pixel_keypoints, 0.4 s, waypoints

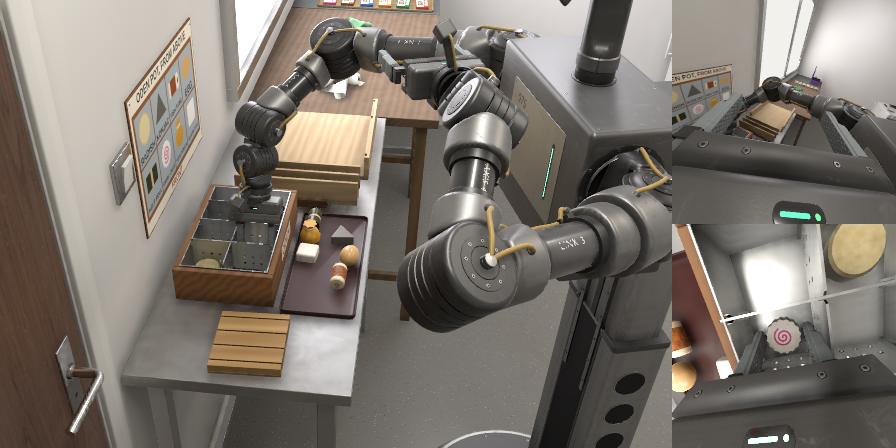R -177 57 1653, -4 93 35, -99 -7 9, 52. L 133 -264 1177, -25 -51 82, 97 -12 22, 110. Base. Camera 1068, 1 -81 -58

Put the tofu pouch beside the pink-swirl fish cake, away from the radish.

R418424479 L611289500 B500500500
